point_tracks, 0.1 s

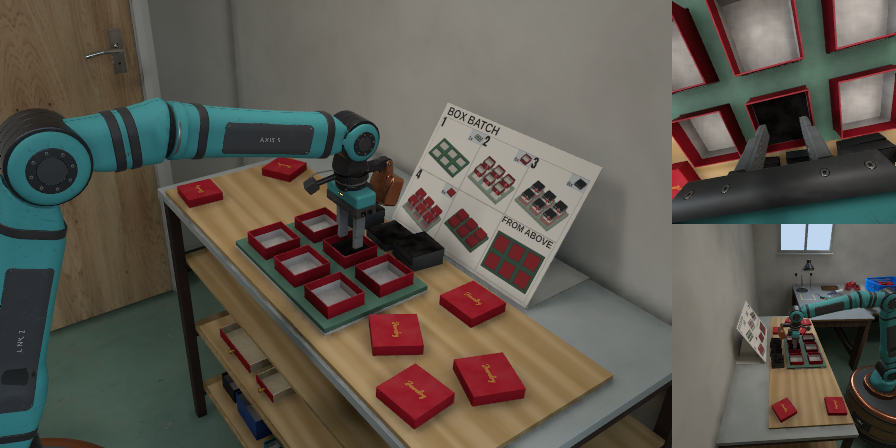R 30 26 1364, 0 86 50, -55 -42 72, 44. Camera 780, 0 -86 -50
0: (350.1, 183.7, 1.304)
1: (358.1, 242.1, 1.341)
2: (340.8, 228.7, 1.387)

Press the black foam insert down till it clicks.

0: (349.4, 189.3, 1.310)
1: (357.5, 247.2, 1.347)
2: (340.2, 233.7, 1.393)
